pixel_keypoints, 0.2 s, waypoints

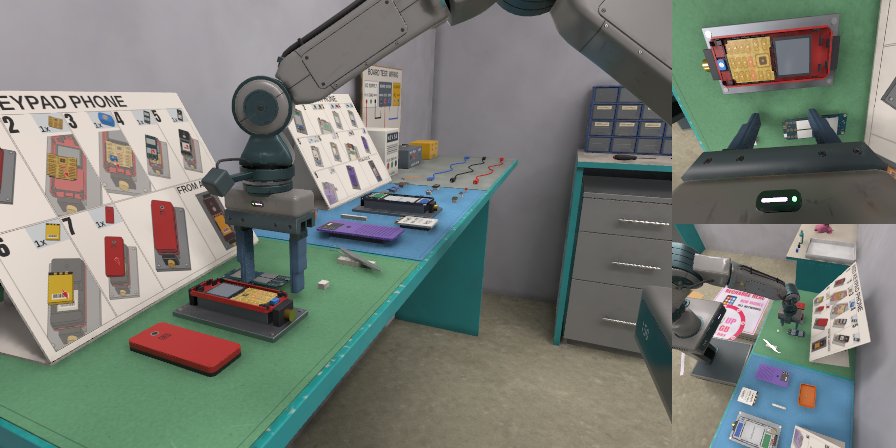R -87 72 618, 0 96 27, -89 -12 43, 69. Camera 255, -1 -96 -27

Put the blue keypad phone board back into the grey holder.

R413424568444553568392541561
